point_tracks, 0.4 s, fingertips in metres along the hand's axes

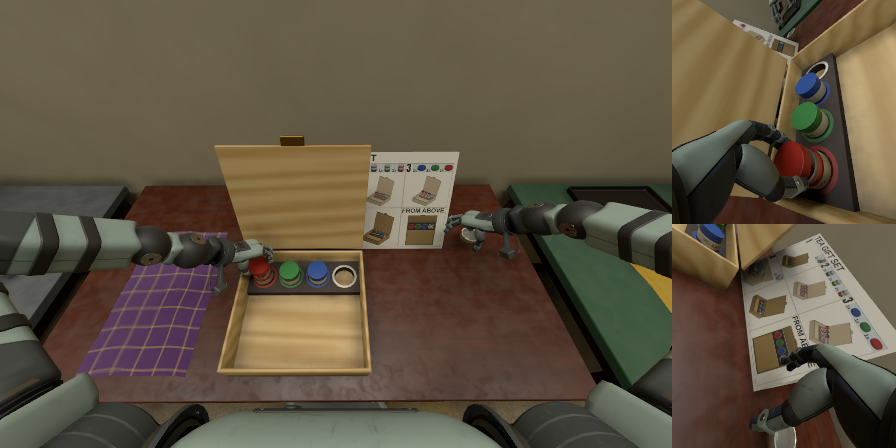R 346 40 689, -1 59 81, -66 -61 44, 72, tips 12 -3 104, 20 82 105, 5 82 105, -8 34 55. L -207 113 665, 1 60 80, -75 54 -40, 44, tips 11 -13 104, 21 -68 105, 7 -71 106, -8 -36 47. Base. Head 0 53. Camera 1492, 0 -60 -80
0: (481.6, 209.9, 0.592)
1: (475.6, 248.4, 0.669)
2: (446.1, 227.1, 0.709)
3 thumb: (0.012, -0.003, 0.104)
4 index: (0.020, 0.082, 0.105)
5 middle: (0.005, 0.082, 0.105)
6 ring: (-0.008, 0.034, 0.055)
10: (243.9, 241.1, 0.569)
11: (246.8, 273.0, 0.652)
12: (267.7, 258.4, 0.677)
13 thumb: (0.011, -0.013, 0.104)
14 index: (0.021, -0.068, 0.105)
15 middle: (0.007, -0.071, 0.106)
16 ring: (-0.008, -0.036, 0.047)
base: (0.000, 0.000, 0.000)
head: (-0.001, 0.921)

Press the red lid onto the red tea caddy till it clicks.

0: (496.6, 199.4, 0.641)
1: (489.8, 236.7, 0.716)
2: (461.7, 217.1, 0.758)
3 thumb: (0.012, -0.004, 0.105)
5 middle: (0.005, 0.083, 0.105)
6 ring: (-0.008, 0.034, 0.056)
10: (244.0, 240.9, 0.569)
11: (249.4, 271.1, 0.655)
12: (265.5, 259.9, 0.675)
13 thumb: (0.017, -0.054, 0.088)
14 index: (0.018, -0.045, 0.100)
15 middle: (0.006, -0.047, 0.099)
head: (0.002, 0.920)
